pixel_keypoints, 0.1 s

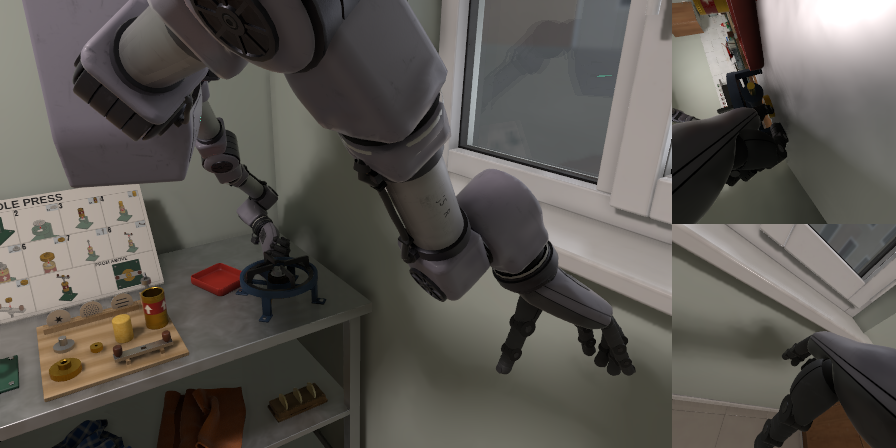R 255 158 601, 1 93 37, 98 -8 17, 96, tips 15 -12 123, 26 105 124, 5 106 125, -16 106 122, -40 102 103. L -117 110 1484, 89 46 0, 22 -43 88, 0, tips 32 -83 87, 30 -143 97, 5 -40 64, -11 -37 58, -27 -36 55. Base. Camera 674, -1 -93 -37

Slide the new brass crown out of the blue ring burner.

R728562500 L423526499460552499458557499t500500499i500500500m500500500r500500500l500500500 B500500500
